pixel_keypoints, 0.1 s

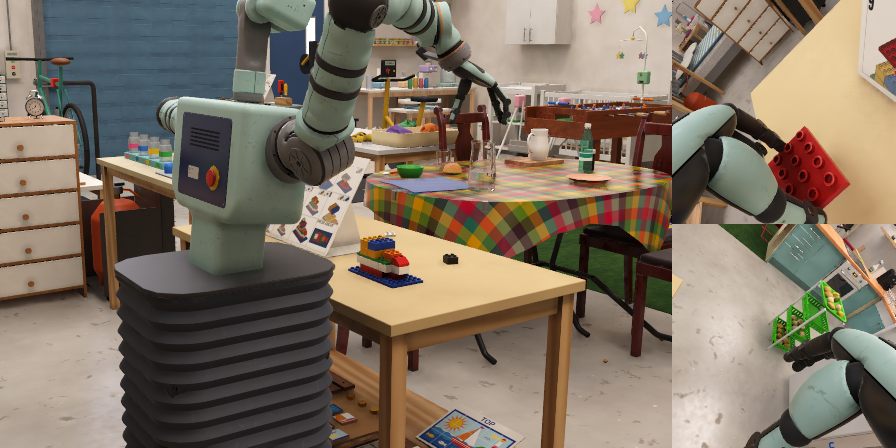R 274 -203 1566, 0 98 21, 99 -3 14, 81, tips 13 -10 103, 18 89 104, 3 90 105. L -292 -20 2423, -1 98 21, 66 16 -73, 40, tips 12 -3 106, 12 -73 106, 5 -38 53. Base. Camera 563, 0 -98 -21

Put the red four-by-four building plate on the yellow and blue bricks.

R642247500615342500664341500t500500500i500500500 L413412499418473500410469497t501481499i501518499m500500500 B500500500
